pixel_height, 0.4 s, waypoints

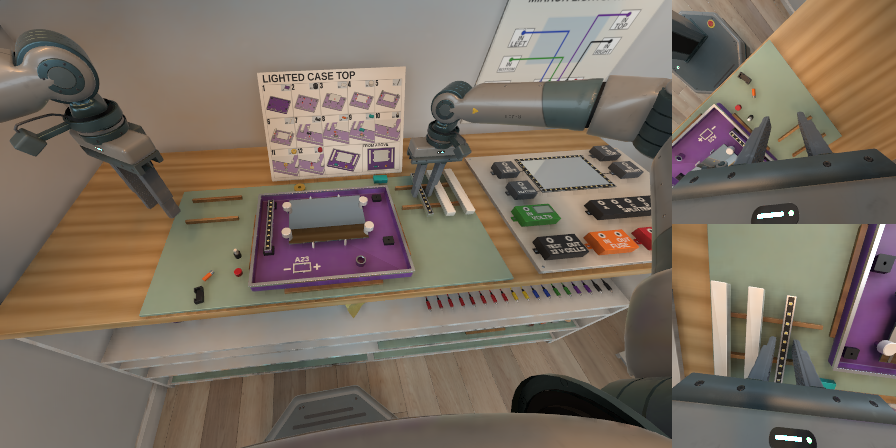R 248 532 557, 0 100 0, -99 0 -10, 31. L -356 395 371, 0 100 0, -91 0 42, 50. Base. Camera 567, 0 77 63, 100 0 0

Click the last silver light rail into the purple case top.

R421188042500500500469 L160205172500500500500 B500500500
